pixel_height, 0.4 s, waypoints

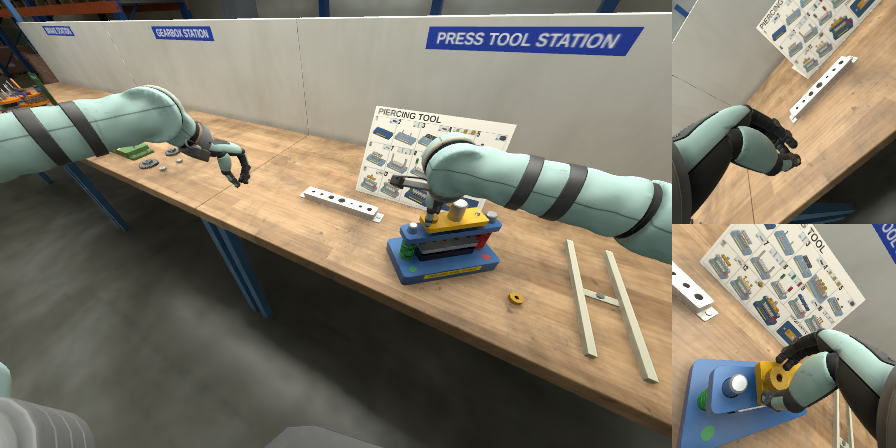R 204 353 399, 0 100 0, 52 0 85, 37, tips 12 14 104, 20 64 105, 5 64 105. L -233 295 470, 0 100 0, -48 0 -88, 5, tips 13 -30 105, 20 -48 105, 5 -48 105. Base. Camera 517, -2 68 73, 100 3 0

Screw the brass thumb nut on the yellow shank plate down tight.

R431215164500415500499t500500500i500501500m500501500 L239180223500499500501t500501500i500499501m500500501 B499499500
